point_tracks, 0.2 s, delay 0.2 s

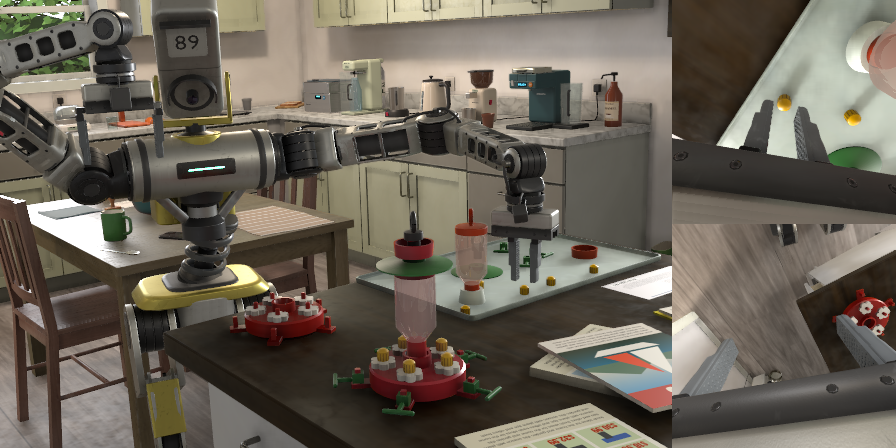R -361 -119 1422, 5 97 22, 93 -13 34, 110. L 346 92 1530, 5 97 22, -86 -7 51, 25. Base. Camera 486, -5 -97 -22
0: (115.2, 81.7, 1.396)
1: (83.3, 156.7, 1.400)
2: (161.1, 149.3, 1.444)
10: (523.8, 209.3, 1.504)
11: (511.9, 272.1, 1.541)
12: (535.7, 274.6, 1.518)
base: (0.000, 0.000, 0.000)

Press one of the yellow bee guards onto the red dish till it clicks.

0: (115.2, 81.8, 1.396)
1: (83.4, 156.8, 1.400)
2: (161.1, 149.5, 1.445)
10: (524.0, 212.2, 1.504)
11: (511.7, 274.9, 1.542)
12: (535.6, 277.5, 1.519)
